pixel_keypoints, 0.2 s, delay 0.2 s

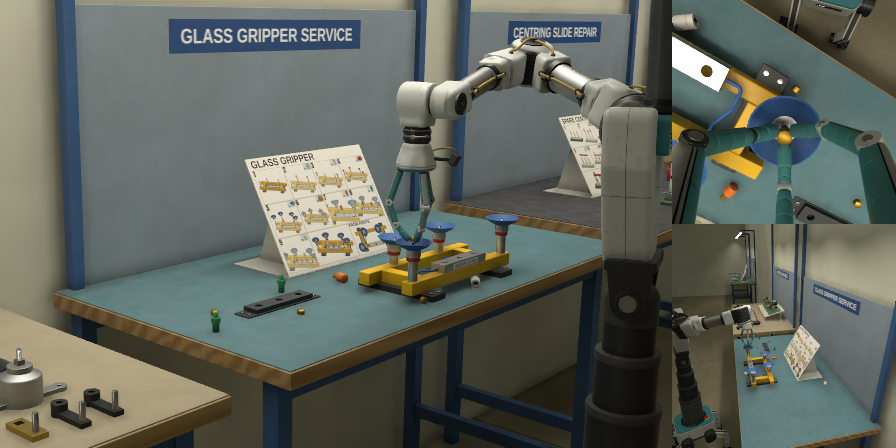R 167 26 2139, -2 98 21, -65 15 -75, 11, tips 0 -12 199, 11 7 200, -10 7 200. Base. Camera 618, 2 -98 -21

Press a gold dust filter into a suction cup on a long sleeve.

R578442501579523499574525503t500506498i491495497m510495497
